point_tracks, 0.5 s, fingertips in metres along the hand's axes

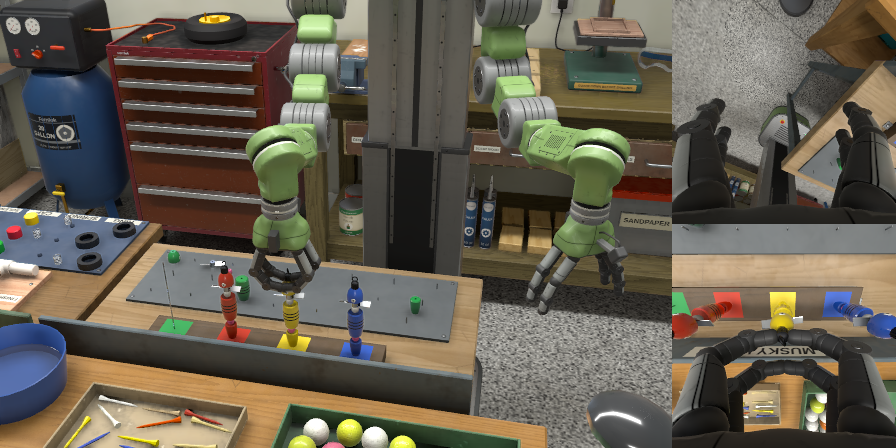R -87 110 1226, 3 87 50, 98 8 -20, 6, tips 19 -12 131, 18 11 131, -18 5 129, -18 -5 129. L 410 117 1202, 3 87 50, -95 18 -26, 126, tips 18 74 147, 18 -74 147, -18 -74 147, -18 74 147. Base. Camera 871, -2 -87 -50
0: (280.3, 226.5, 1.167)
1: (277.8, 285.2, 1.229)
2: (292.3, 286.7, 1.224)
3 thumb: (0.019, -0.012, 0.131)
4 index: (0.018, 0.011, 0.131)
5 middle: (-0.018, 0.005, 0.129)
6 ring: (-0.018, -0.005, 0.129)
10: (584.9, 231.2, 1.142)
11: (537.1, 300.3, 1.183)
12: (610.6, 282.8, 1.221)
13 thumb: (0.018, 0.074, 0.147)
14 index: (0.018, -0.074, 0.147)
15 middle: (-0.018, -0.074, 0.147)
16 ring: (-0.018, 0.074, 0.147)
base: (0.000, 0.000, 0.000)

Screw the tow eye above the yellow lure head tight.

0: (274.2, 223.7, 1.175)
1: (275.3, 280.6, 1.241)
2: (282.0, 285.4, 1.227)
3 thumb: (0.019, 0.003, 0.121)
4 index: (0.018, -0.012, 0.115)
5 middle: (-0.018, -0.014, 0.115)
6 ring: (-0.018, 0.014, 0.116)
10: (584.8, 230.6, 1.143)
11: (537.1, 299.7, 1.184)
12: (610.5, 282.2, 1.221)
